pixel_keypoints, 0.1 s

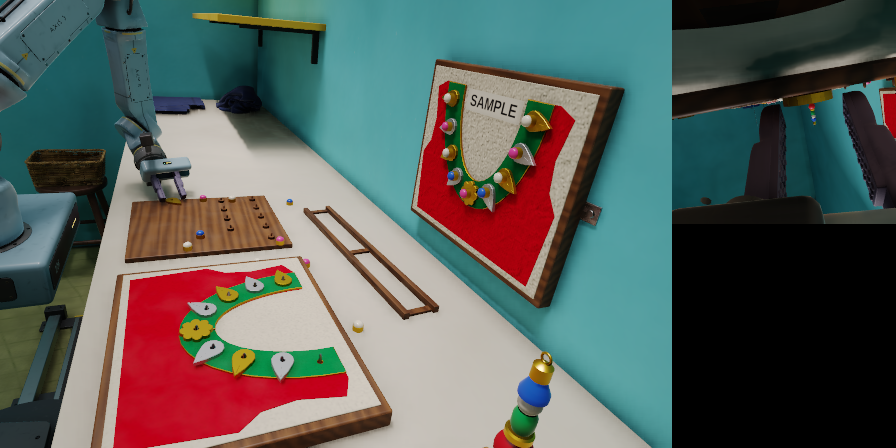R -374 -62 936, 45 82 -35, 79 -19 58, 33. Base. Camera 385, 8 -91 -41

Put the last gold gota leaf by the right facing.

R313394502317460502342454502 B500500500
